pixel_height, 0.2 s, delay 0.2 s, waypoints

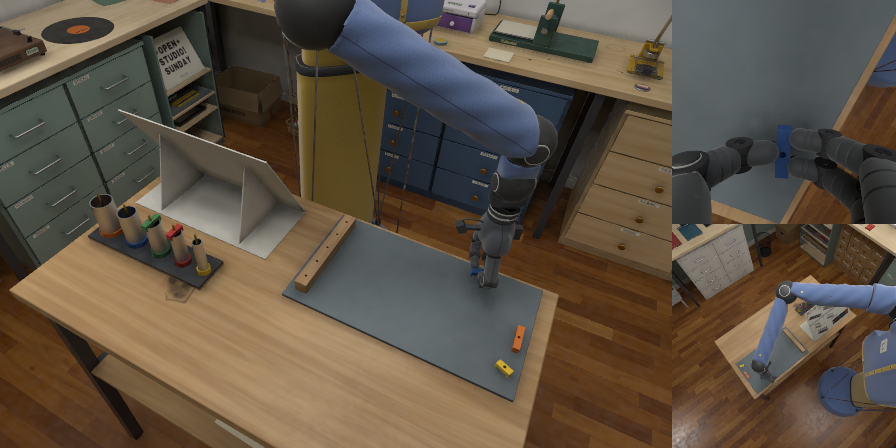R 351 809 684, 1 100 -1, 13 1 99, 9, tips 0 -17 158, 15 15 160, -15 15 160. Base. Camera 853, 2 70 72, 100 -3 0

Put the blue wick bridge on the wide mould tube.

R438266064501486501491t500503499i500496499m500496498 B500500500
